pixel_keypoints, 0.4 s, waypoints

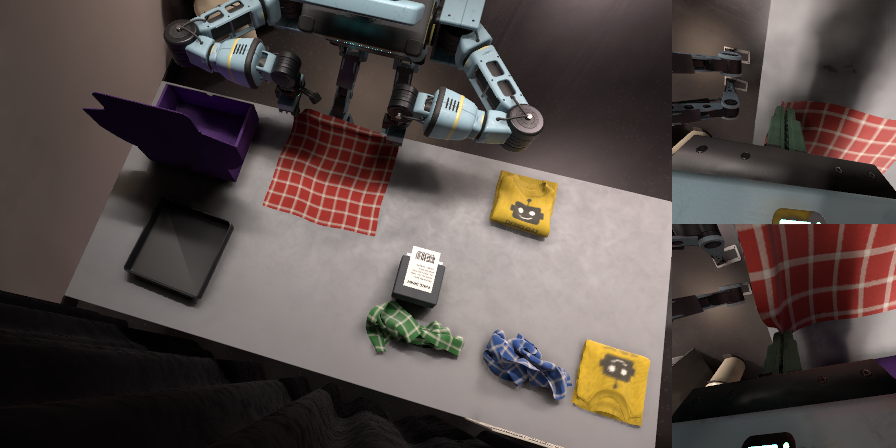R -124 -347 1456, 4 31 95, -28 92 -28, 2. L 180 -252 1416, 4 29 96, -28 92 -27, 2. Base. Camera 2142, -4 -30 -95

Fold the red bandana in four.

R453273464460303468457316466 L566319468561359470564345472 B500500500
